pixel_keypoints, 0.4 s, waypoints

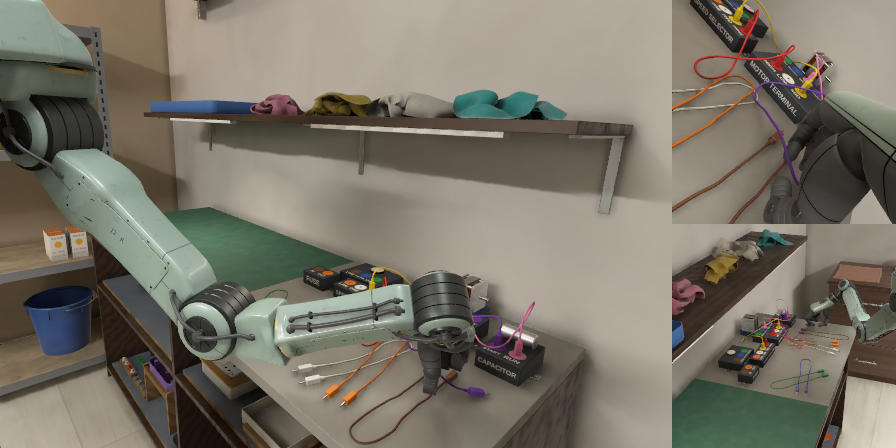R 175 272 714, 3 93 37, 42 -34 84, 10, tips 22 35 129, 23 77 131, 8 52 89, -13 49 80. Base. Camera 468, 3 -97 -25

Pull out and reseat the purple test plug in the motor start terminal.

R603640498597732501599718495t500499499i499500500m500500500r500500500 B500500500
